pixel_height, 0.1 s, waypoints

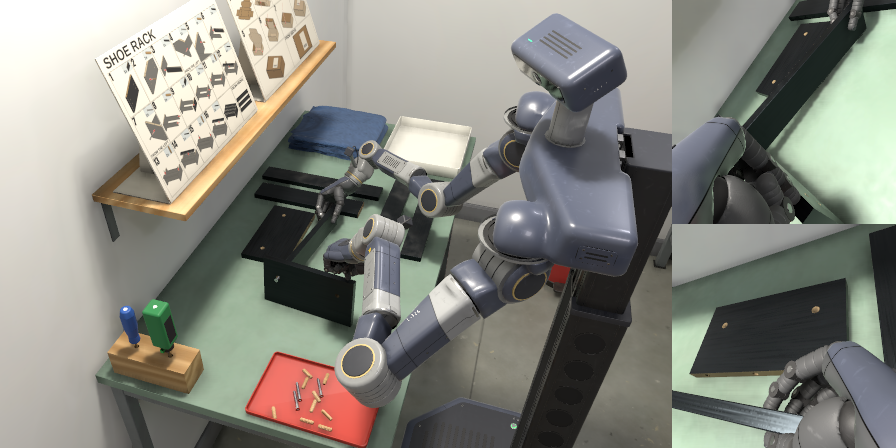R -19 1048 1354, -12 51 -85, -89 32 32, 12, tips 14 31 125, 27 53 122, 4 62 125, -12 65 121, -24 64 109. L 30 947 1007, -1 100 1, 67 1 -74, 0, tips 21 -44 80, 18 -46 123, 6 -44 74, -9 -40 66, -22 -39 60. Base. Camera 1093, 0 62 79, 100 0 0

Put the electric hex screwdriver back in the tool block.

R328223033492498487488t509553468i494486493m501484493r500495499l497496500 L346278138499500499500t500500500i500501500m500500501r500500500l500500500 B500500500
